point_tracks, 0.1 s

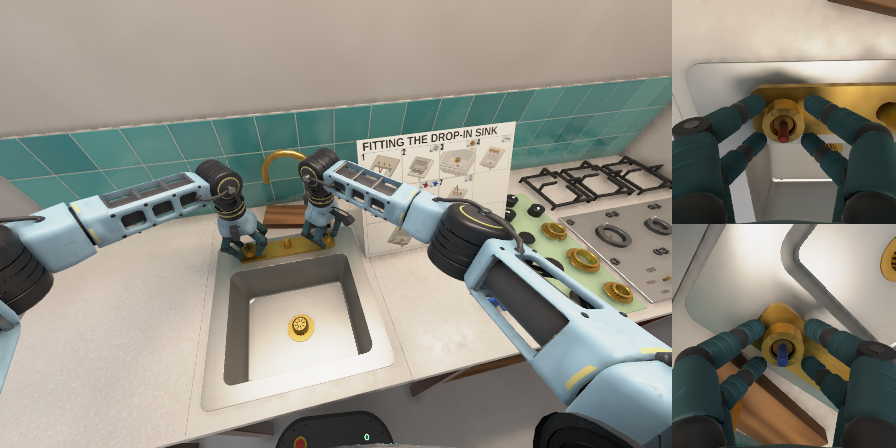R -34 31 677, 0 66 75, -59 60 -53, 31, tips 18 -23 131, 19 24 131, -19 23 131, -19 -24 131. L -228 62 649, 0 66 75, 98 -14 12, 30, tips 19 23 131, 19 -23 131, -19 -23 131, -19 23 131. Base. Head -5 48. Camera 1444, 0 -66 -75
0: (320.7, 202.7, 0.587)
1: (328.1, 228.7, 0.690)
2: (316.5, 240.3, 0.663)
3: (0.018, -0.023, 0.131)
4: (0.019, 0.024, 0.131)
5: (-0.019, 0.023, 0.131)
6: (-0.019, -0.024, 0.131)
10: (233.8, 215.3, 0.559)
11: (257.6, 245.2, 0.652)
12: (237.9, 248.1, 0.646)
13: (0.019, 0.023, 0.131)
14: (0.019, -0.023, 0.131)
15: (-0.019, -0.023, 0.131)
16: (-0.019, 0.023, 0.131)
base: (0.000, 0.000, 0.000)
head: (-0.089, 0.844)

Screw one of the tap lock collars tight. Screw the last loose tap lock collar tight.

0: (320.7, 202.5, 0.587)
1: (323.0, 227.3, 0.694)
2: (321.9, 241.6, 0.661)
5: (-0.019, 0.024, 0.131)
10: (233.8, 215.1, 0.559)
11: (257.3, 243.0, 0.657)
12: (238.1, 250.1, 0.642)
13: (0.018, 0.024, 0.131)
14: (0.019, -0.024, 0.131)
15: (-0.019, -0.024, 0.131)
